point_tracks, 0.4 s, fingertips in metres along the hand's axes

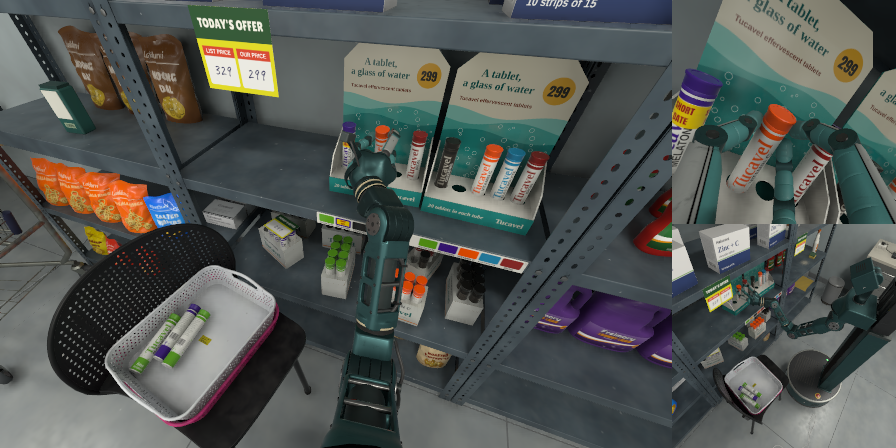R 113 -183 651, 38 -73 57, 92 26 -29, 25, tips 0 -34 158, 13 7 152, -11 7 154. Base. Head 9 43. Camera 851, 0 -74 -68
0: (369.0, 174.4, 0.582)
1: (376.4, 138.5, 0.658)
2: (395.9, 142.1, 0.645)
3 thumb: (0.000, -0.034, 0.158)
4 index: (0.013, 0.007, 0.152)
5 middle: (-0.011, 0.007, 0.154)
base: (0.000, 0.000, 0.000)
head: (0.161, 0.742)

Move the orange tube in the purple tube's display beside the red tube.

0: (371.8, 161.3, 0.545)
1: (385.8, 122.5, 0.611)
2: (399.7, 125.4, 0.602)
3 thumb: (0.000, -0.025, 0.156)
4 index: (0.009, 0.005, 0.150)
5 middle: (-0.006, 0.003, 0.151)
